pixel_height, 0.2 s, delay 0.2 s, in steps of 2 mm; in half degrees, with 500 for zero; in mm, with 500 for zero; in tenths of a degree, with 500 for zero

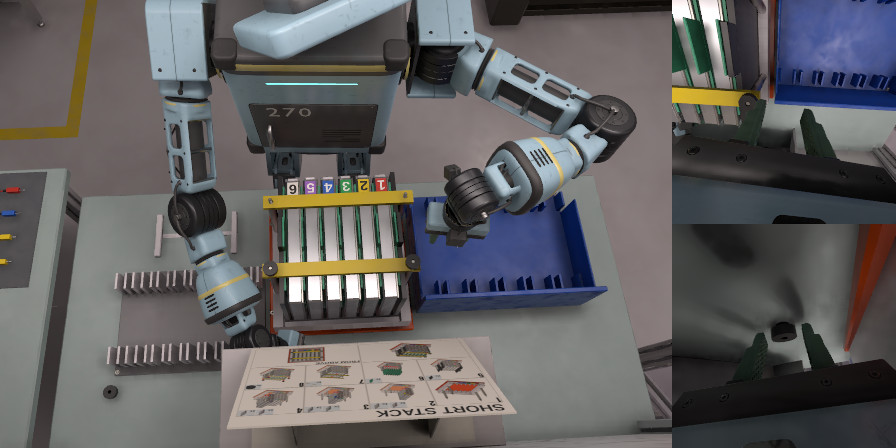R -39 1336 160, 65 75 -12, 18 1 98, 44. L 234 1020 372, 0 100 0, 99 0 -11, 44. Base. Camera 2119, 1 93 37, 100 -1 0

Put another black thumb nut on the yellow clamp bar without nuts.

R316365390500500500500 L446238550500500500500 B500500500
